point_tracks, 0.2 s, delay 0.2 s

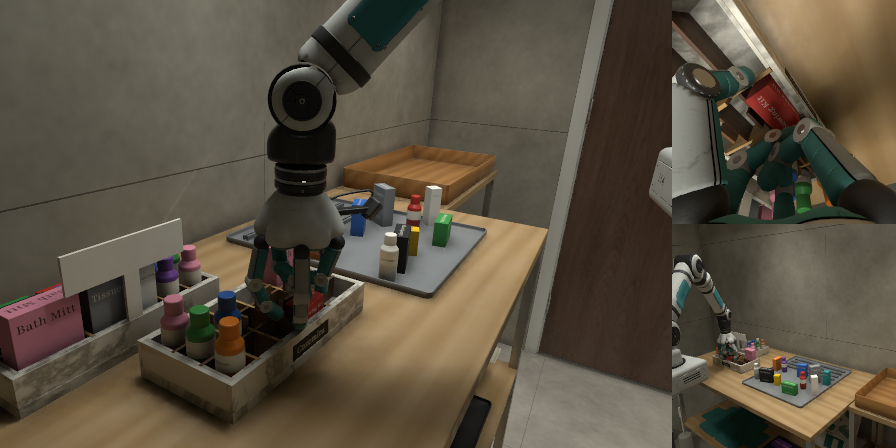R -48 101 590, -5 94 33, -48 27 -84, 59, tips 0 -57 147, -20 7 93, 17 22 149, -16 22 147, 14 5 120. Base. Camera 354, 5 -95 -32
0: (298.8, 212.4, 0.550)
1: (312.8, 291.0, 0.623)
2: (278.4, 316.8, 0.557)
3: (0.000, -0.057, 0.147)
4: (-0.020, 0.007, 0.093)
5: (0.017, 0.022, 0.149)
6: (-0.016, 0.022, 0.147)
7: (0.014, 0.005, 0.120)
base: (0.000, 0.000, 0.000)

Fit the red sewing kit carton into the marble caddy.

0: (298.1, 212.4, 0.550)
1: (311.0, 291.9, 0.620)
2: (279.1, 315.7, 0.559)
3: (0.000, -0.049, 0.147)
4: (-0.021, 0.006, 0.094)
5: (0.014, 0.019, 0.147)
6: (-0.014, 0.020, 0.148)
7: (0.017, 0.006, 0.115)
